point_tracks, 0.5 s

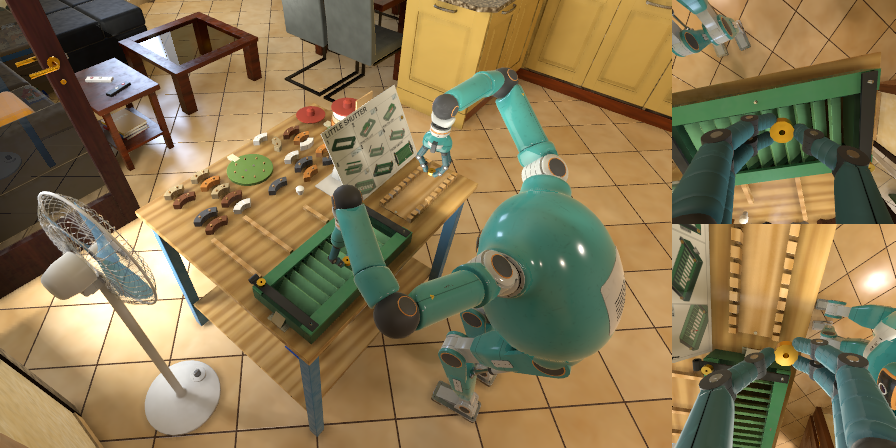R 310 -177 1387, 0 67 75, 89 34 -30, 17, tips 0 -17 145, 12 17 146, -12 16 146. L 30 100 1185, 1 68 74, -82 44 -38, 17, tips 0 17 145, 12 -16 146, -12 -18 146. Base. Camera 1122, 0 -67 -74
0: (437.0, 138.6, 1.297)
1: (425.0, 166.9, 1.392)
2: (435.8, 170.3, 1.381)
3: (0.000, -0.017, 0.145)
4: (0.012, 0.017, 0.146)
5: (-0.012, 0.016, 0.146)
10: (345.8, 230.4, 1.097)
11: (340.2, 262.1, 1.178)
12: (351.0, 255.8, 1.192)
13: (0.000, 0.017, 0.145)
14: (0.012, -0.016, 0.146)
15: (-0.012, -0.018, 0.146)
base: (0.000, 0.000, 0.000)

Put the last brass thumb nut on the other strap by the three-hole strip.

0: (423.4, 176.6, 1.283)
1: (414.4, 204.8, 1.372)
2: (421.1, 204.5, 1.373)
3: (0.000, -0.010, 0.143)
4: (0.012, 0.013, 0.145)
5: (-0.012, 0.009, 0.143)
10: (316.6, 268.4, 1.072)
11: (317.0, 298.0, 1.153)
12: (319.8, 291.3, 1.168)
13: (0.000, 0.007, 0.141)
14: (0.012, -0.008, 0.143)
15: (-0.012, -0.009, 0.143)
